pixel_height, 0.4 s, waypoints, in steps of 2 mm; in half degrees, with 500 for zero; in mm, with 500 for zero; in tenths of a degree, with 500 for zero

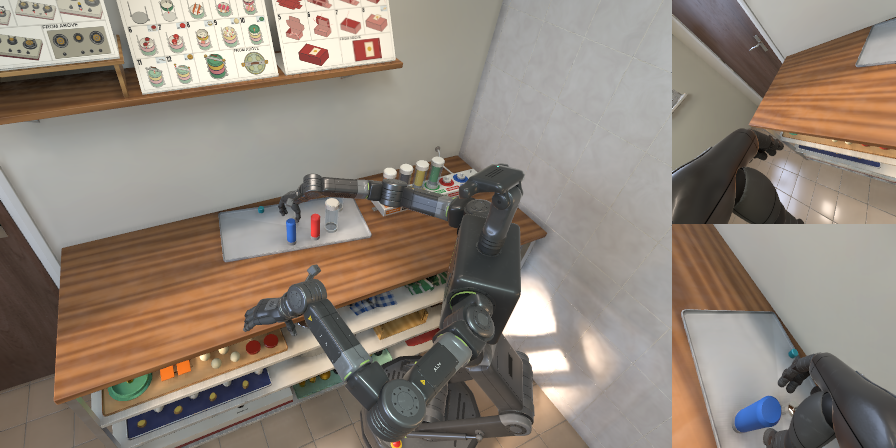R -134 1093 1231, 0 100 0, -78 0 63, 52, tips 15 13 124, 23 80 125, 6 80 125, -10 40 66, -22 39 59. L -128 955 628, 0 100 0, 95 0 -31, 96, tips 15 12 123, 21 -106 124, 4 -106 125, -13 -107 122, -28 -104 102. Base. Camera 2064, 3 68 74, 100 -4 0

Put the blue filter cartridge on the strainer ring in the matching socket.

R290221469500500500501t500501500m500500500r500500500l501500500 L272325554 B500500500
